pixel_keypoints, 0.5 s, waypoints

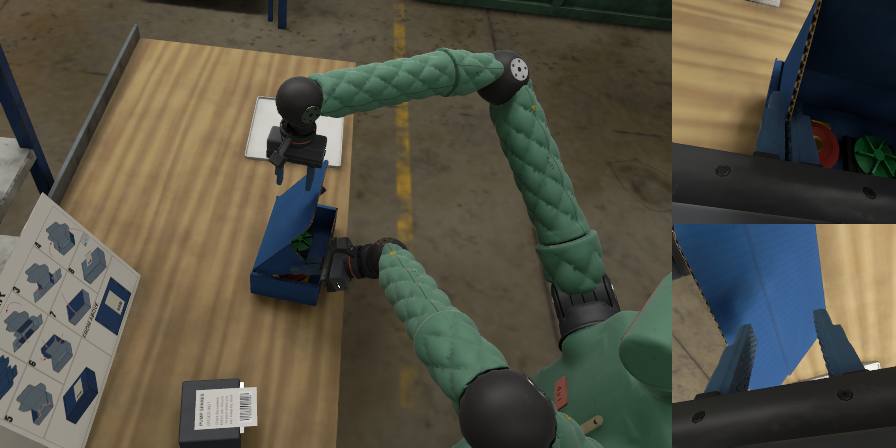R -87 -90 1218, -10 64 77, -98 -20 4, 50. L -84 95 1271, -92 11 36, 16 -76 63, 2. Base. Camera 2019, 10 -64 -76

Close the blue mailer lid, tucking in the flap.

R473396527 L512557500461560499459568502 B500500500
